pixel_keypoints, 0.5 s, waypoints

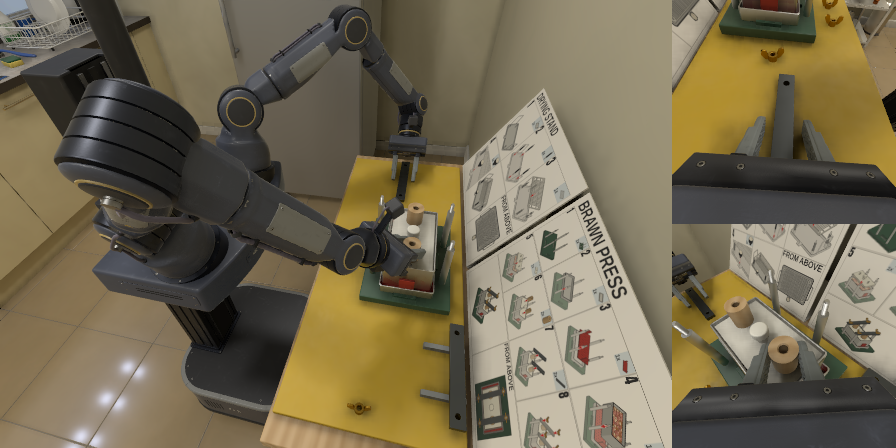R 153 47 702, 68 4 73, 60 55 -59, 34. L 203 -142 1043, -15 99 -8, -97 -13 19, 47. Base. Camera 665, -5 -71 -70

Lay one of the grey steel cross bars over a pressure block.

R538535504569530490577539517 L571371500562428497570429504 B500500500
